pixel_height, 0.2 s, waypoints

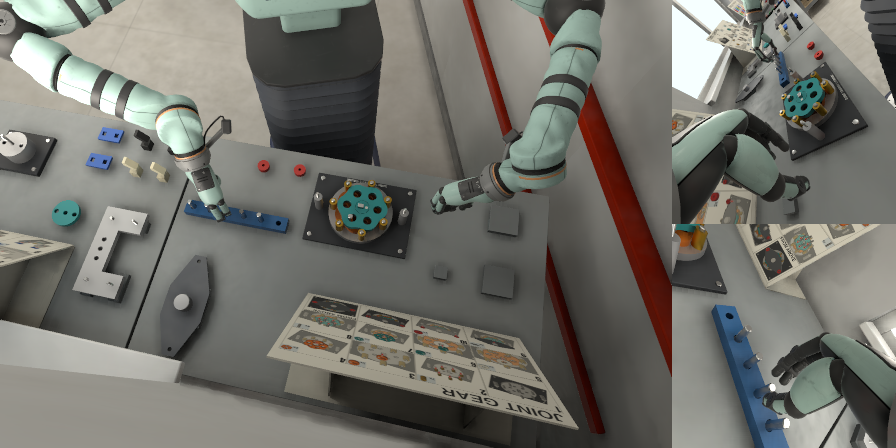R -260 866 378, 0 100 0, 30 0 -95, 19, tips 12 24 105, 20 55 106, 6 55 105. L 192 804 341, 0 100 0, 99 0 14, 22, tips 13 -15 104, 13 -63 105, 5 -37 63. Base. Camera 924, -3 93 36, 100 3 0

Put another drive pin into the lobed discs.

R222207050500500500490t500506500i500493500m500494500 L449207119500500500499t500499500i500501500m500500500 B500500500
